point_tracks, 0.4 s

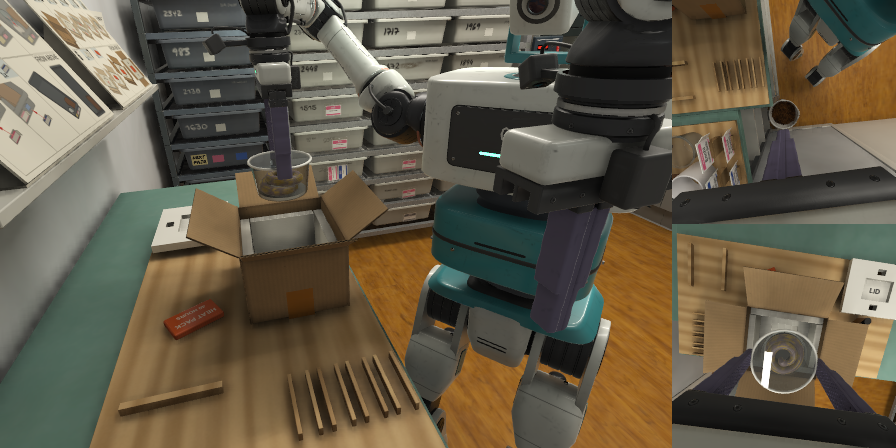R -100 -113 699, 3 89 45, -24 -43 87, 111. L 191 79 347, 3 89 45, 96 -16 25, 0. Base. Camera 488, -3 -89 -45
0: (272.2, 90.3, 0.644)
1: (283.9, 171.6, 0.642)
2: (275.2, 150.2, 0.756)
10: (584.1, 186.5, 0.293)
11: (558.4, 309.5, 0.350)
12: (540.1, 314.3, 0.345)
base: (0.000, 0.000, 0.000)

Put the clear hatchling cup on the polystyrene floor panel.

0: (277.6, 133.0, 0.673)
1: (288.7, 210.4, 0.673)
2: (279.9, 185.2, 0.782)
10: (583.9, 186.6, 0.293)
11: (558.2, 309.6, 0.350)
12: (539.9, 314.4, 0.345)
